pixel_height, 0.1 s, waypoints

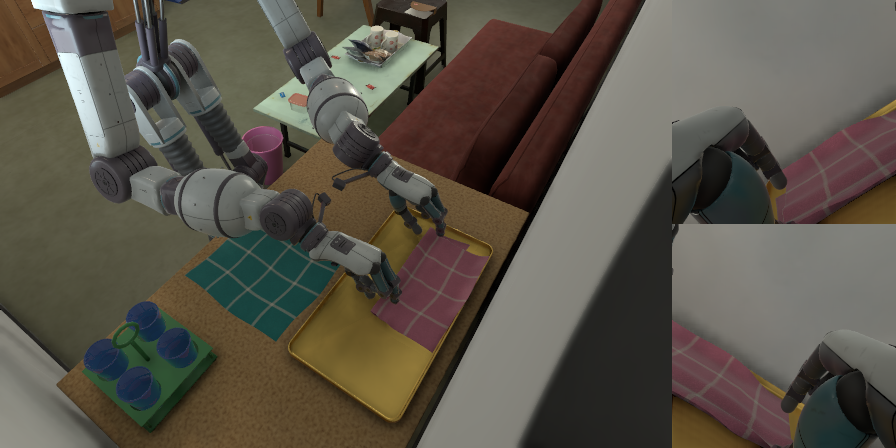R 75 768 449, 41 86 -29, 71 -50 -49, 23, tips 21 27 153, 22 89 155, 9 53 91. L 193 765 616, 42 86 -29, -71 51 49, 23, tips 21 -28 153, 22 -88 155, 9 -54 93. Base. Camera 811, -2 77 64, 100 2 0

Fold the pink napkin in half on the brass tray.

R372279079506500509501t500500500i500499500m500500501 L421213081505500509501t500501500i500500500m500500500 B500500500
